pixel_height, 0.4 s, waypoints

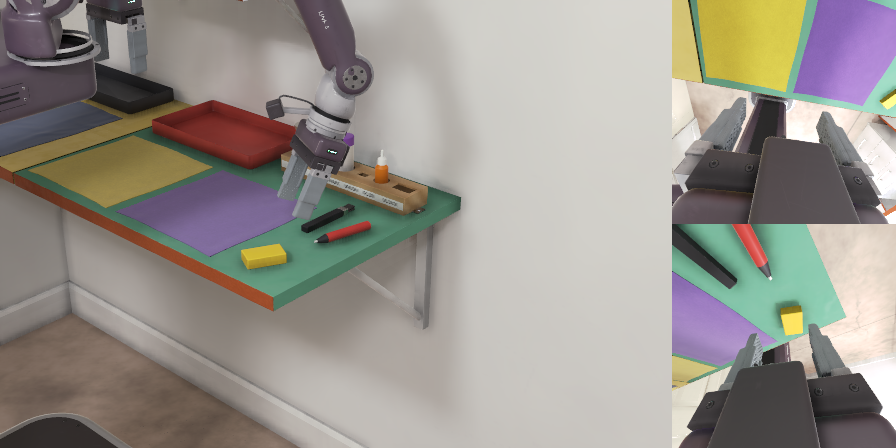R -63 676 1453, -38 92 -13, 37 2 -93, 62. L -371 513 1681, 0 100 0, 75 0 -66, 94. Base. Camera 767, 0 44 90, 100 0 0

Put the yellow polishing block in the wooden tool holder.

R273248019495504512500 L118058254500500500500 B500500500
